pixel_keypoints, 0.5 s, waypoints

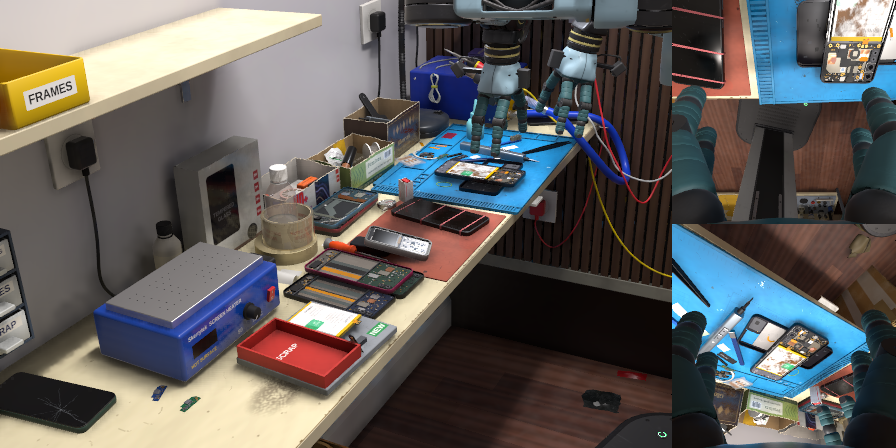R 422 -200 1648, -21 89 40, 7 42 -91, 112, tips 19 -66 131, 19 66 131, -19 66 131, -19 -66 131. L 288 -155 1533, 5 91 42, 52 -39 76, 112, tips 19 66 131, 19 -66 131, -19 -66 131, -19 66 131. Base. Camera 645, -5 -91 -42

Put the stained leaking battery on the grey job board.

R738251503708327503728358503t500500500i500500500m500500500r500500500 L660269504672351503644386503 B581520500
